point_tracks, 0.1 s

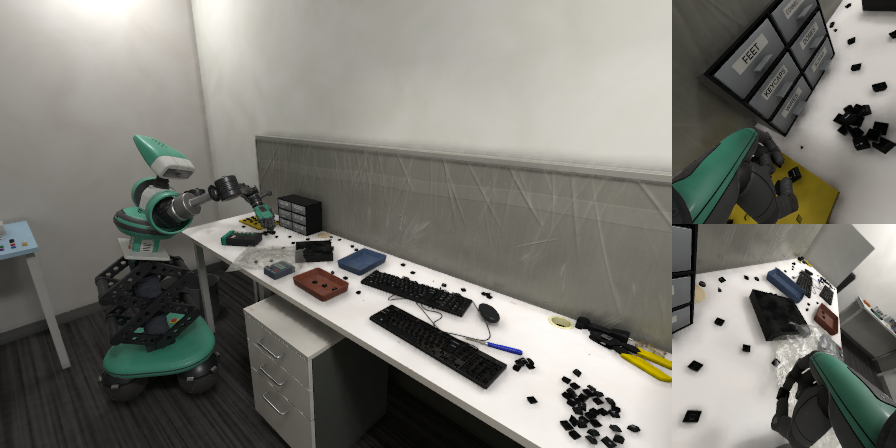R -352 35 1820, 2 94 35, 73 23 -65, 4, tips 18 33 106, 18 59 108, 6 45 64, -10 41 58, -22 41 52. L -424 -10 2106, 1 95 32, -97 9 -23, 10, tips 17 -29 106, 18 -64 107, 6 -43 75, -10 -40 66, -21 -39 59. Base. Camera 702, -1 -94 -33
0: (265.7, 207.8, 1.778)
1: (266.5, 229.1, 1.828)
2: (269.2, 230.2, 1.813)
3: (0.018, 0.033, 0.106)
4: (0.018, 0.059, 0.108)
5: (0.006, 0.045, 0.064)
6: (-0.010, 0.041, 0.058)
7: (-0.022, 0.041, 0.052)
10: (263.4, 202.2, 2.068)
11: (262.5, 221.6, 2.103)
12: (267.5, 221.1, 2.109)
13: (0.017, -0.029, 0.106)
14: (0.018, -0.064, 0.107)
15: (0.006, -0.043, 0.075)
16: (-0.010, -0.040, 0.066)
17: (-0.021, -0.039, 0.059)
base: (0.000, 0.000, 0.000)

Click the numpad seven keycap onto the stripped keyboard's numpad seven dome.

0: (267.1, 209.0, 1.754)
1: (268.3, 230.6, 1.802)
2: (269.6, 231.8, 1.786)
3: (0.018, 0.036, 0.104)
4: (0.019, 0.056, 0.106)
5: (0.006, 0.045, 0.065)
7: (-0.021, 0.041, 0.053)
17: (-0.021, -0.039, 0.060)
